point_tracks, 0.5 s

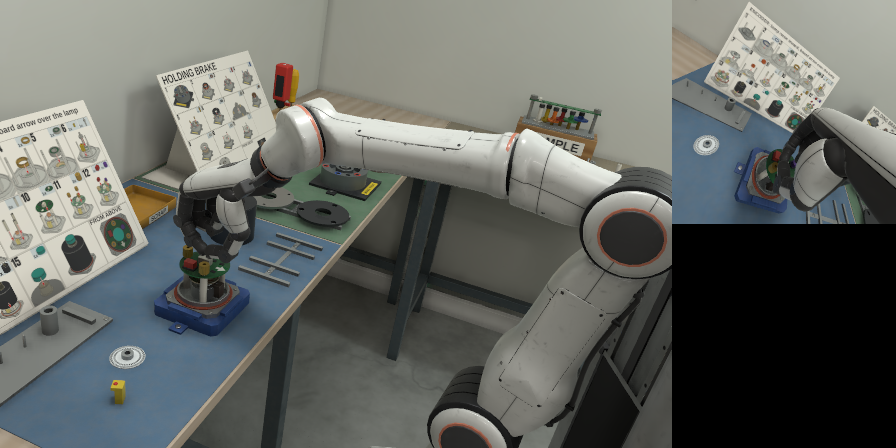R -209 50 965, -20 85 48, -83 -41 37, 0, tips 24 56 155, 27 73 157, 9 62 101, -14 57 90, -30 57 81. Base. Camera 1489, 14 -88 -45
0: (213.7, 188.7, 0.907)
1: (210.7, 256.5, 0.961)
2: (201.4, 251.2, 0.969)
3: (0.024, 0.056, 0.155)
4: (0.027, 0.073, 0.157)
5: (0.009, 0.062, 0.101)
6: (-0.014, 0.057, 0.090)
7: (-0.030, 0.057, 0.081)
base: (0.000, 0.000, 0.000)

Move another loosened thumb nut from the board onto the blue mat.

0: (212.2, 189.7, 0.907)
1: (211.9, 258.9, 0.959)
2: (197.5, 250.7, 0.970)
3: (0.024, 0.043, 0.154)
4: (0.025, 0.090, 0.156)
5: (0.009, 0.062, 0.105)
6: (-0.014, 0.057, 0.093)
7: (-0.030, 0.055, 0.084)
